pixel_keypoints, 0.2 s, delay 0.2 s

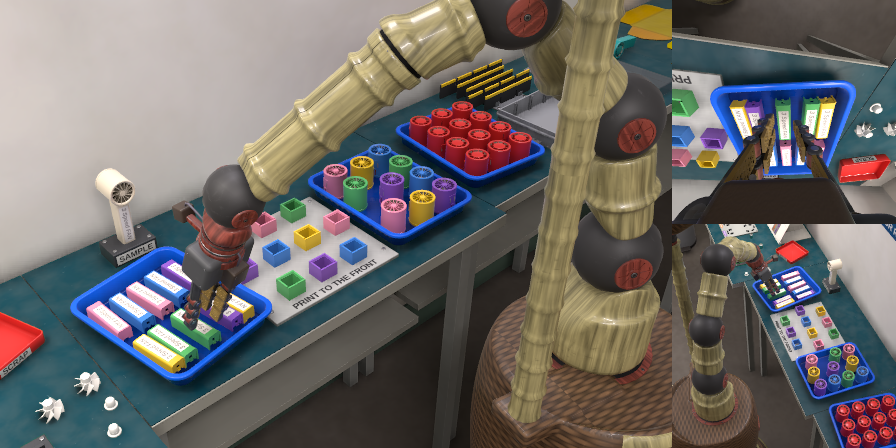R -209 136 1190, -28 62 73, -63 46 -63, 30. Base. Camera 1660, -1 -82 -58

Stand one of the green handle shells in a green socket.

R378565505377619505354645505 B500500500
